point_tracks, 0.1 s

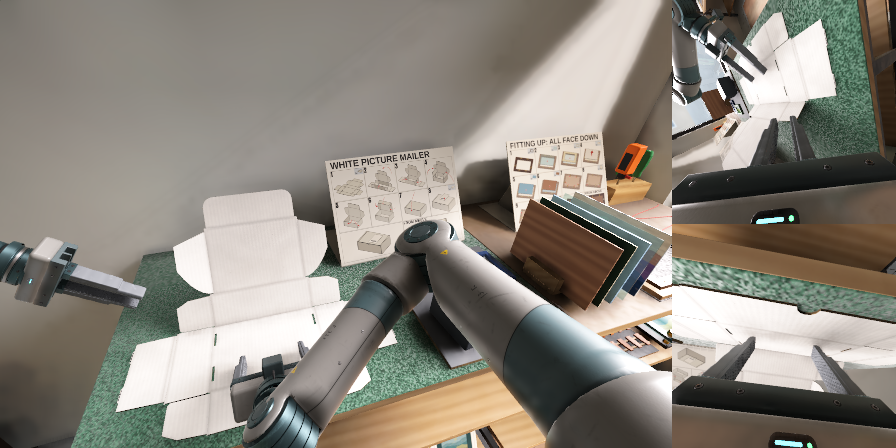R -126 265 615, -24 6 97, -96 16 -24, 104. L -397 144 604, 76 42 50, -64 65 42, 23. Base. Camera 573, 0 -85 -53
0: (274.9, 381.4, 0.499)
1: (302.5, 346.9, 0.630)
2: (240.2, 363.5, 0.600)
10: (60.0, 275.8, 0.544)
11: (129.6, 301.9, 0.613)
12: (137.4, 290.0, 0.595)
base: (0.000, 0.000, 0.000)

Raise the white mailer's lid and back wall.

0: (281.7, 373.9, 0.479)
1: (300.3, 342.9, 0.611)
2: (246.1, 371.8, 0.573)
10: (68.1, 293.5, 0.511)
11: (138.2, 316.3, 0.595)
12: (147.9, 311.1, 0.567)
